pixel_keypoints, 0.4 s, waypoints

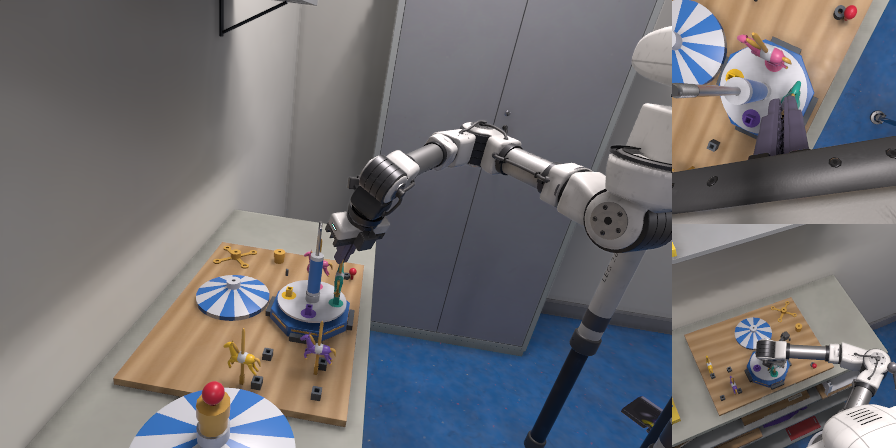R 13 67 884, -31 65 70, 86 -12 49, 3. Base. Camera 611, 12 -90 -42

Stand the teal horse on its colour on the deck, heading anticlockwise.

R524495504501552505508550502 B500500500
